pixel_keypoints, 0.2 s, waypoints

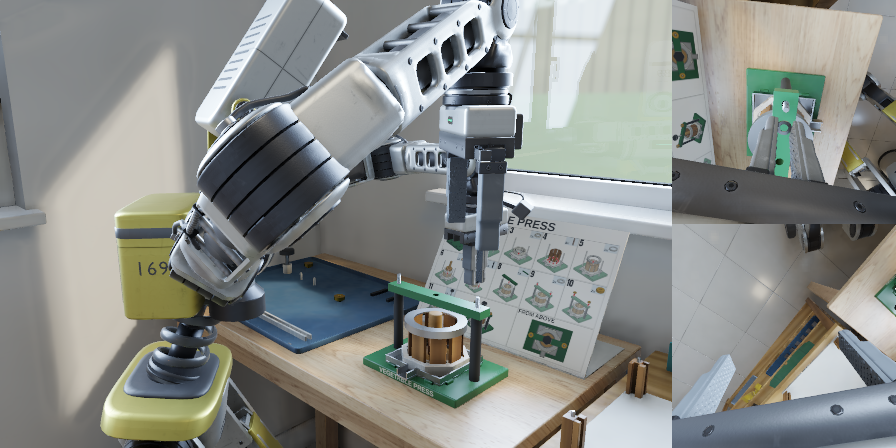R 140 -1 582, 1 97 22, -3 -22 97, 110. L 248 94 996, 2 98 22, -83 14 -54, 14. Base. Camera 535, -2 -97 -22

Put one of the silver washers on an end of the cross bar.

L642491496636590500643587492 B500500500
